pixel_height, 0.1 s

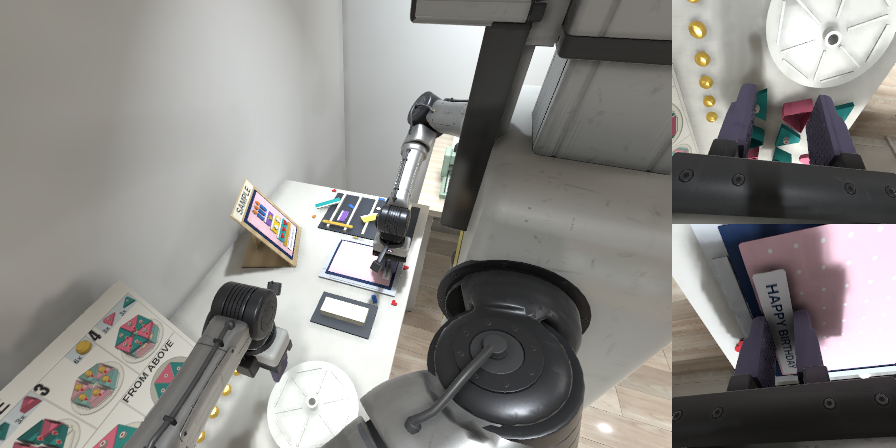R 130 739 639, 0 100 0, -94 0 34, 19. L -148 579 271, 0 100 0, 94 0 -34, 44. Base. Camera 763, -2 67 74, 100 4 0

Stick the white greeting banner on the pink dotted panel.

R388264019500500500481 L265363184 B500500500
